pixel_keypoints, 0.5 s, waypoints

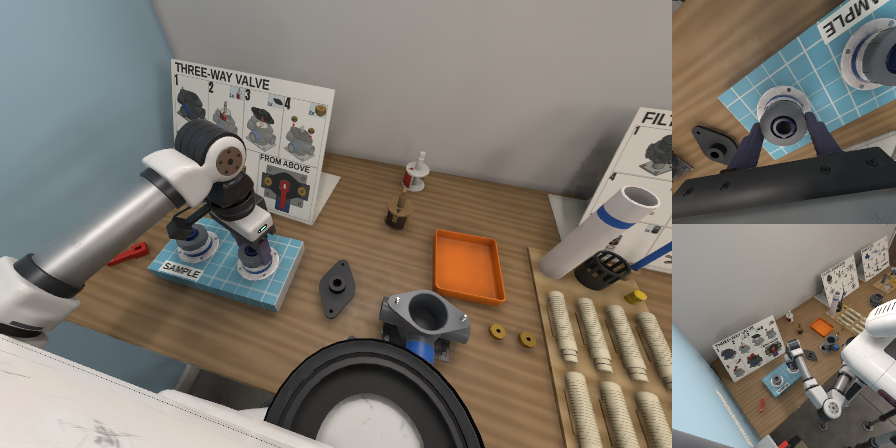R -158 48 516, 0 63 78, -80 -46 38, 56. Base. Camera 1333, 0 -63 -78

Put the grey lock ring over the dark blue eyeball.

R399475499412560486423517512 B499500500
